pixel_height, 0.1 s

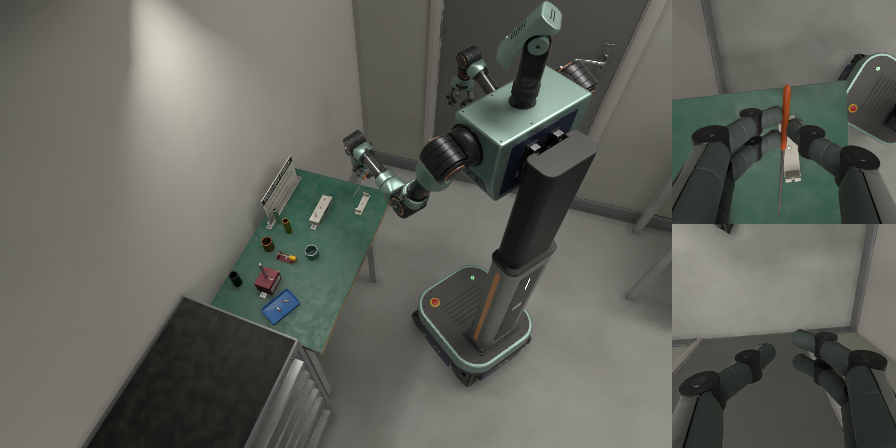R 360 1313 1502, -6 99 9, -92 -9 39, 14, tips 0 -16 146, 12 15 147, -12 15 147. L -43 1416 1238, 11 98 17, 84 0 -54, 0, tips 0 10 145, 12 -8 146, -12 -8 146. Base. Camera 1533, -10 81 57, 99 12 0

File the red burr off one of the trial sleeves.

R457102221500500500501t500500500i500500500m500500500 L368164140515511493501t500486493i500511495m500511495 B500500500
